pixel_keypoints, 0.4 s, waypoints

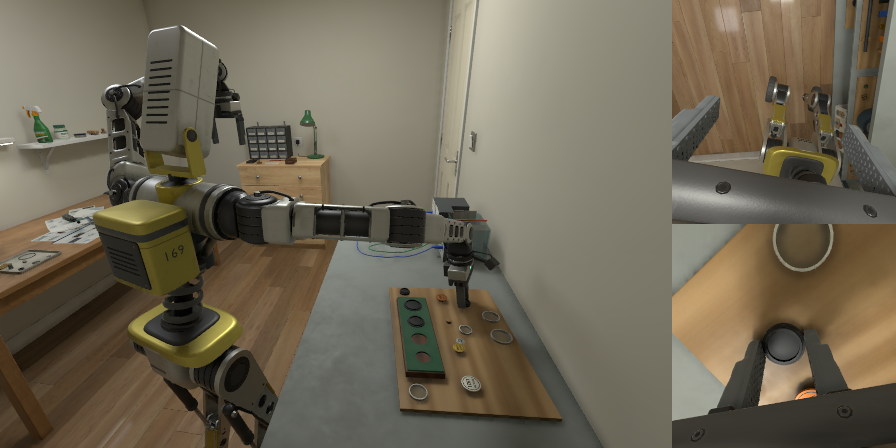R 367 217 916, 18 93 31, -51 35 -78, 36. L -359 -278 1061, 4 92 39, 88 15 -44, 110. Base. Camera 591, -4 -92 -39

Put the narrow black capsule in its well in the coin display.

R624547490627597487624610495 B500500500
